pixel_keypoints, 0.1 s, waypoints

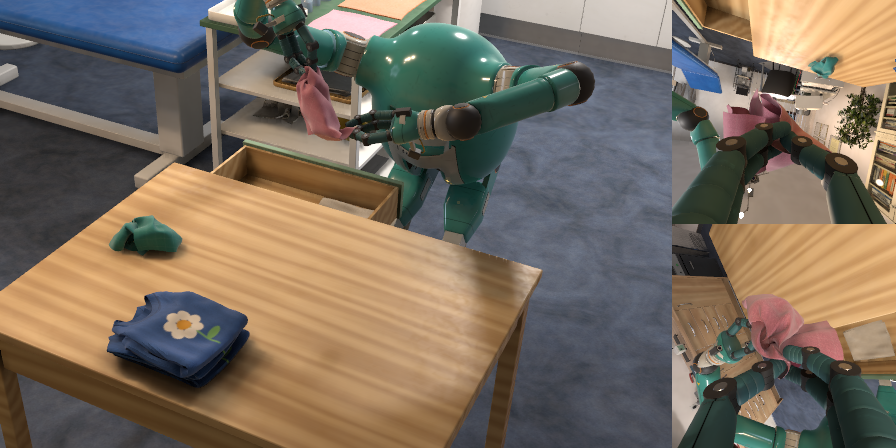R -55 -332 2010, 42 90 12, -53 13 84, 0, tips 0 -6 143, 12 7 145, -12 6 145. L 38 -195 1977, -93 4 37, -26 64 -72, 0, tips 0 5 146, 12 -1 146, -12 -7 148. Base. Camera 1978, 2 -84 -55

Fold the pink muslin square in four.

R449204504475280503471283504t500509496i500491496m500491496 L574322490521352492523346493t500482490i500512494m500518491 B500500500
